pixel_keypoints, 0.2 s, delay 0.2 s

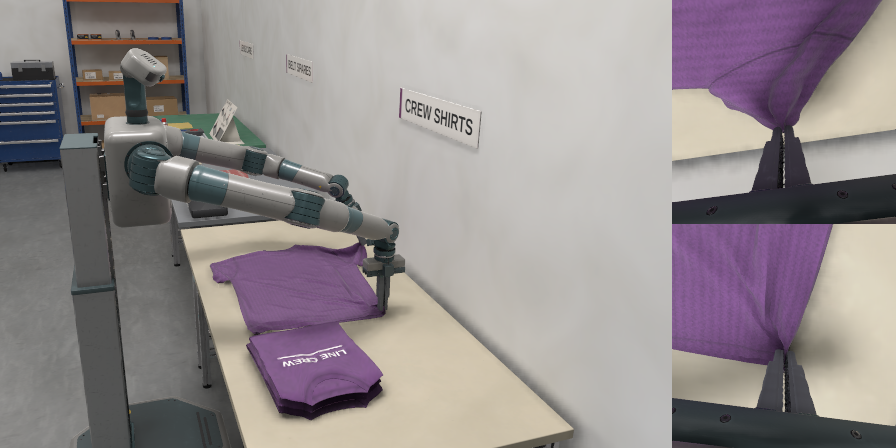R 151 266 2039, -1 95 32, 95 -10 31, 4. L 106 68 2481, 39 82 42, -31 -32 90, 4. Base. Camera 1750, 1 -94 -33

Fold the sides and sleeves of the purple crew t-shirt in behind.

R545570499540621499549618500 L513486499524523497525524501 B500500500
